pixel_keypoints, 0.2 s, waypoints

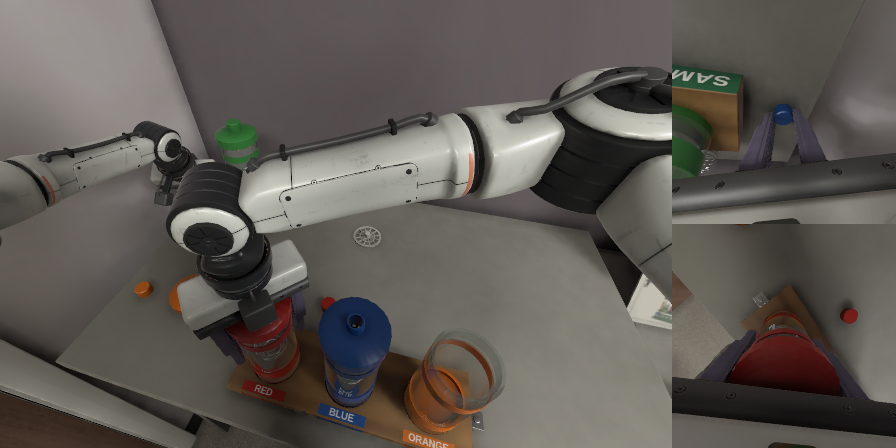R -99 167 419, 0 69 72, 86 -36 35, 83. L -332 -61 756, -3 34 94, -100 5 -5, 27. Base. Head 3 45. Camera 513, 0 -71 -71

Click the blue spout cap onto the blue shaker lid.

R419616542410660600461692460 L356432503369465503383464502 B500500500
